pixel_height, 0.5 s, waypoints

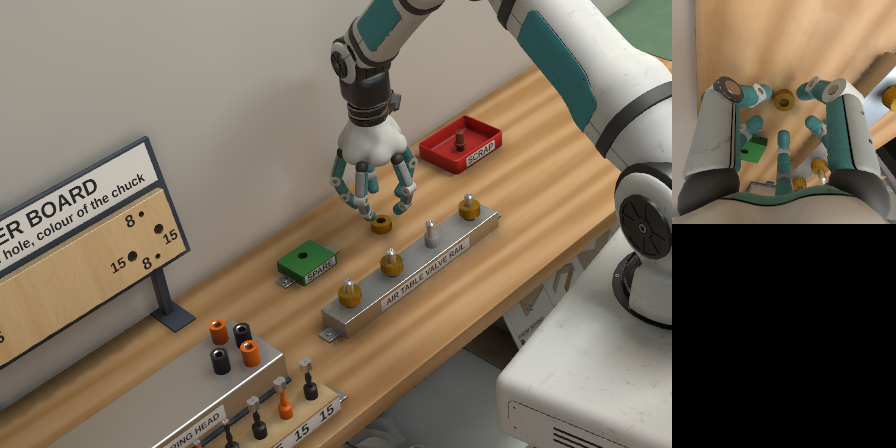R -55 1009 1424, 0 100 0, 23 0 -97, 58, tips 0 -37 147, 35 -11 147, 22 30 146, -22 30 147, -35 -11 147. Camera 1065, -7 59 80, 99 12 0

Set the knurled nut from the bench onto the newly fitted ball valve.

R379204045500501500492t500505500i495502500m497496500r504496500l505502500
